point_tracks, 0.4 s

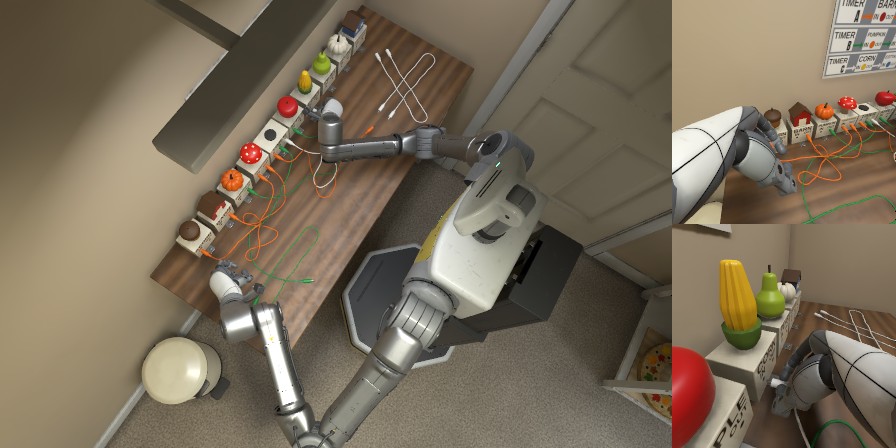R -63 -389 1663, -47 -3 88, 56 -79 27, 0, tips 18 38 122, 20 60 124, 7 49 67, -11 47 60. L -263 124 1318, 24 -19 95, 84 53 -11, 5, tips 17 -36 122, 18 -66 124, 7 -47 80, -11 -44 72. Base. Camera 1513, 6 -29 -96
0: (332.8, 104.5, 1.557)
1: (315.2, 113.1, 1.660)
2: (318.4, 109.0, 1.665)
3: (0.018, 0.038, 0.122)
4: (0.020, 0.060, 0.124)
5: (0.007, 0.049, 0.067)
6: (-0.011, 0.047, 0.060)
10: (219.0, 281.5, 1.204)
11: (243.4, 270.4, 1.317)
12: (236.0, 265.6, 1.319)
13: (0.017, -0.036, 0.122)
14: (0.018, -0.066, 0.124)
15: (0.007, -0.047, 0.080)
16: (-0.011, -0.044, 0.072)
base: (0.000, 0.000, 0.000)

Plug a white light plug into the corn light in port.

0: (330.6, 103.2, 1.558)
1: (313.0, 111.7, 1.661)
2: (316.3, 107.5, 1.666)
3: (0.021, 0.049, 0.118)
4: (0.020, 0.051, 0.120)
10: (218.9, 281.4, 1.204)
11: (243.2, 270.4, 1.317)
12: (236.0, 265.6, 1.320)
13: (0.018, -0.036, 0.122)
14: (0.019, -0.066, 0.124)
16: (-0.011, -0.044, 0.071)
